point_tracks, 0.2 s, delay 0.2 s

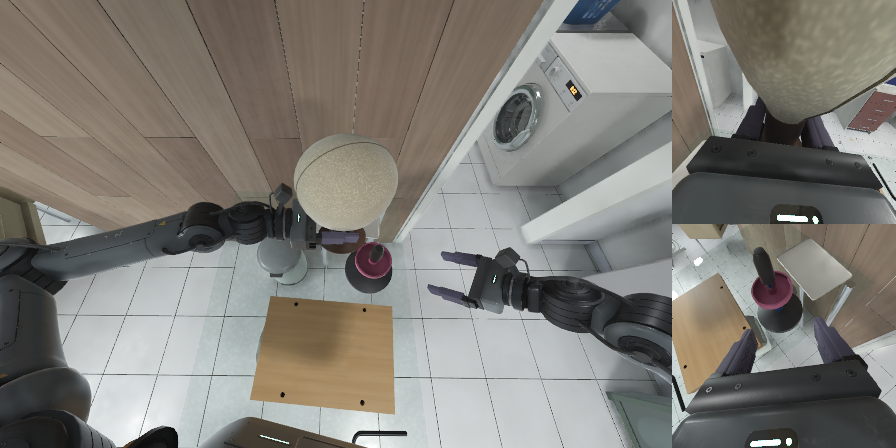R 244 113 520, -66 -7 75, 51 -77 37, 80. L 32 2 468, 100 2 10, 2 90 -44, 48. Base. Head 12 64. Camera 714, 0 -43 -90
0: (503.5, 286.5, 0.430)
1: (432.9, 290.9, 0.501)
2: (447.3, 254.0, 0.538)
10: (292.2, 222.6, 0.457)
11: (351.3, 238.8, 0.454)
12: (349.5, 209.7, 0.483)
base: (0.000, 0.000, 0.000)
head: (0.202, 1.122)

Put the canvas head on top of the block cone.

0: (503.7, 286.3, 0.430)
1: (433.0, 290.7, 0.501)
2: (447.5, 253.9, 0.538)
10: (325.3, 229.4, 0.449)
11: (385.8, 244.2, 0.446)
12: (381.7, 215.6, 0.474)
